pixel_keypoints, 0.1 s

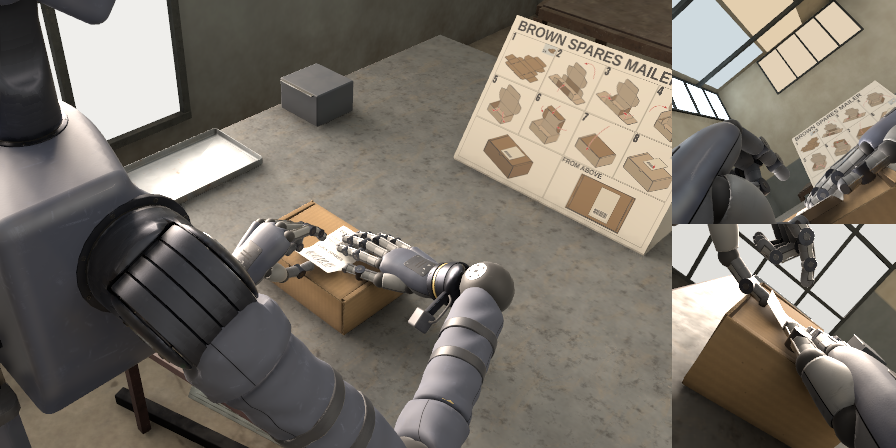R 67 117 1211, -32 52 79, -61 -75 25, 30, tips 55 104 74, 27 143 97, 4 154 101, -18 145 96, -40 123 85. L -34 40 1163, 66 2 75, -36 89 29, 22, tips 15 -20 124, 15 -71 125, 7 -43 74, -10 -40 66, -22 -39 59. Base. Camera 1565, 1 -79 -61

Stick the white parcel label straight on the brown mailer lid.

R570557504549627503535602501t500500500i500499501m500494507r500494506l500499500 L419541502471562503483519501t499508500i500500500m500500500r500500500l500501500 B500500500
